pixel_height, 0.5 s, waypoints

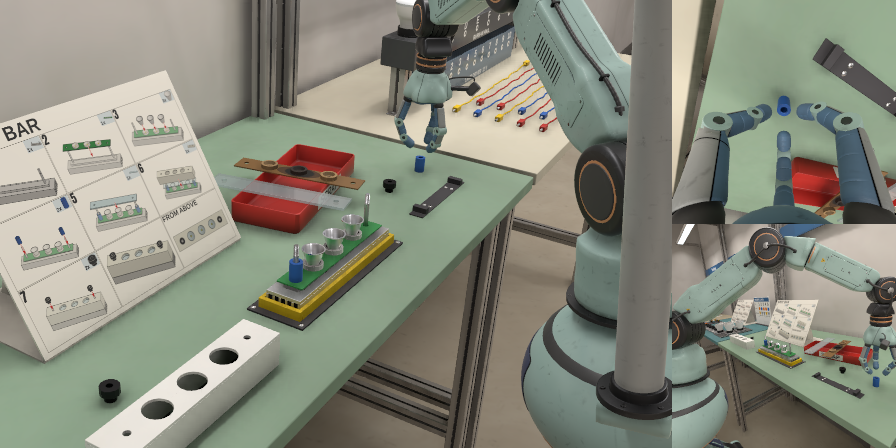R 207 582 1554, 0 100 0, -50 0 -86, 34, tips 0 -25 146, 22 13 146, -21 12 146. Base. Camera 647, 2 45 89, 100 -5 0

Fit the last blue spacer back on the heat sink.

R420159025501500500501t500500500i500500500m500500500 B500500500
